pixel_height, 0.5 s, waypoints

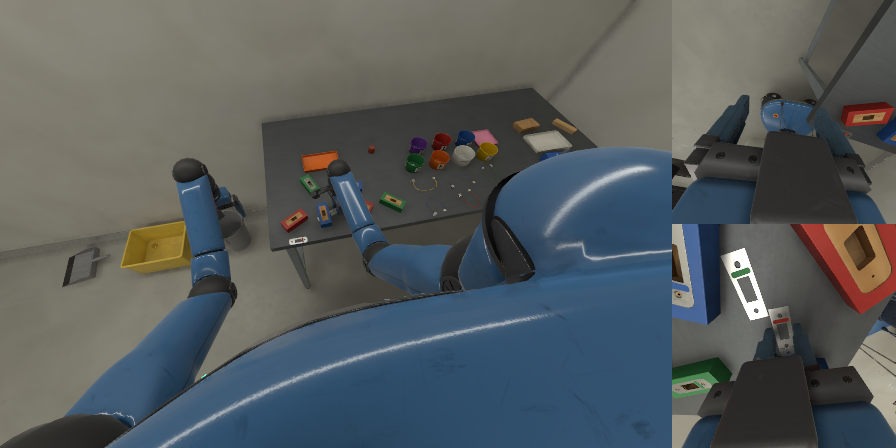R 8 776 509, 0 100 0, 48 0 -88, 27. L -375 664 398, 0 100 0, 92 0 40, 94. Camera 788, 0 87 49, 100 0 0

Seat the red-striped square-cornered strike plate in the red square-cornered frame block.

R339207010500500500496 L226216124
